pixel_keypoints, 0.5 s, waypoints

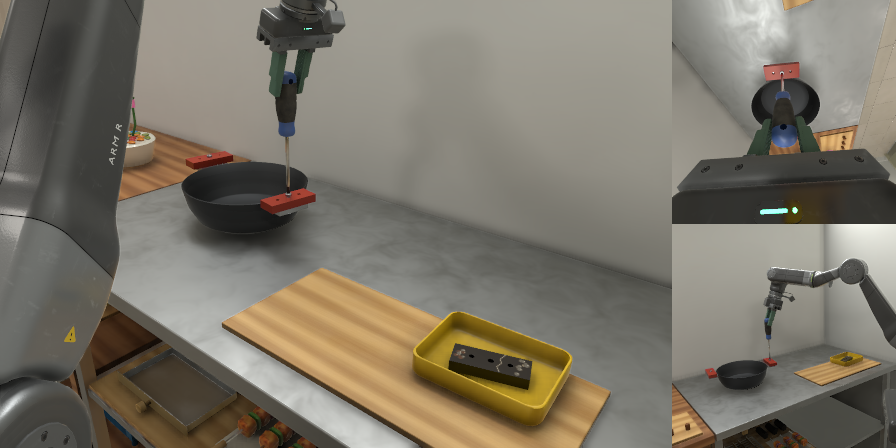R -80 -223 894, -22 75 62, -78 25 -58, 33. Base. Camera 1312, 1 -91 -41

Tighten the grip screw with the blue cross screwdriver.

R448176530461292500436297503 B500500500
